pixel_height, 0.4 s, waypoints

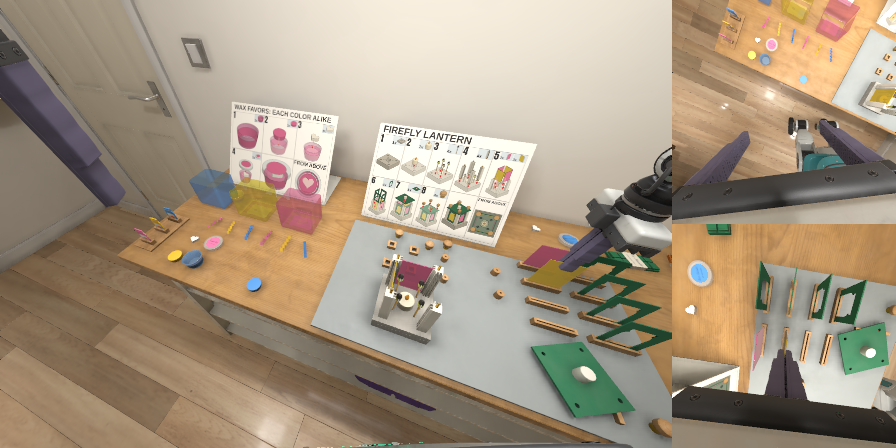R 528 429 290, 0 100 0, -33 0 -94, 1. L -300 139 169, 0 100 0, 98 0 22, 128. Base. Camera 542, 0 72 70, 100 0 0

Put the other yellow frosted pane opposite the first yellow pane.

R568253167500487499499 L026199403500501500500 B500500500
